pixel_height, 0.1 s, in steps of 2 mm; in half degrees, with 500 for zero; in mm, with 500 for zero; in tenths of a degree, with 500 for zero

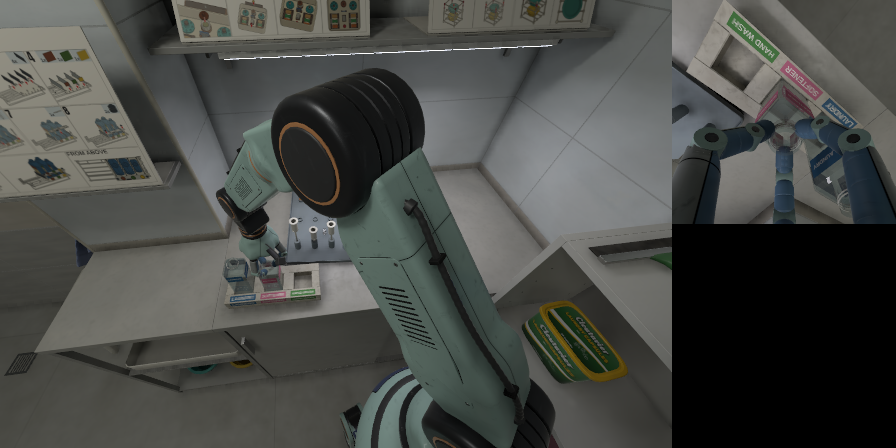R -190 600 366, 0 100 -1, -96 -1 -27, 23, tips 0 -19 145, 17 10 146, -16 10 146. Base. Camera 1561, 0 76 65, 100 0 0

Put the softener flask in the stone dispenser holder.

R267263481500500500482t500520490i475485484m524486484 B500500500
